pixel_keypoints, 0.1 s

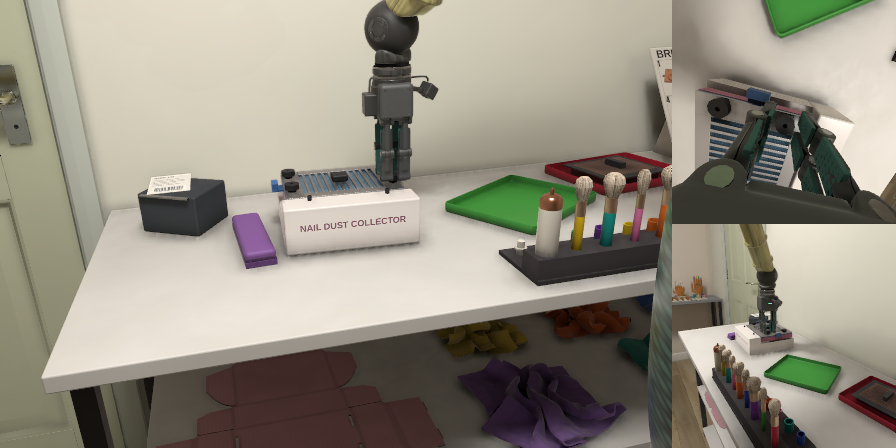R 99 -101 999, 4 93 37, 12 36 -92, 32. Base. Camera 387, -4 -93 -37

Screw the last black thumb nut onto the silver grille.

R555310500546408497564418504
